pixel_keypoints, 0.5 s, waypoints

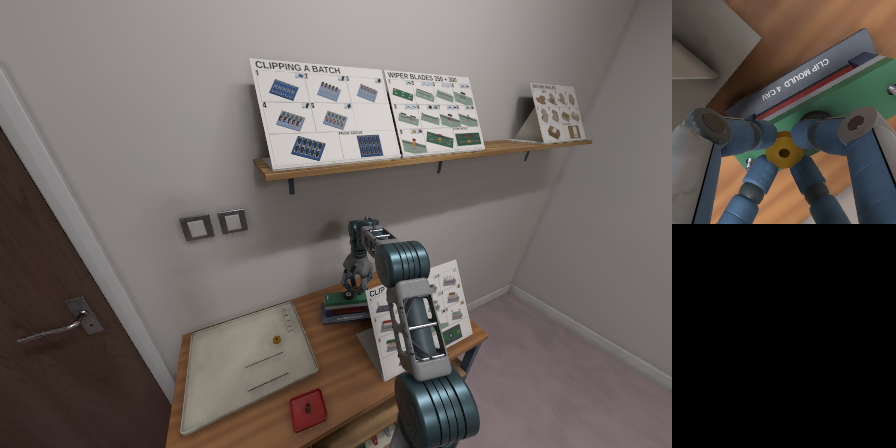R 82 253 890, -1 90 44, -38 -41 83, 22, tips 0 -20 157, 21 0 156, 0 21 157, -20 0 157. Base. Camera 1589, 0 -89 -45

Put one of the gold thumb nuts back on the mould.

R535556549535594555530587538t500511495i485500492m500482490r517500491 B500500500
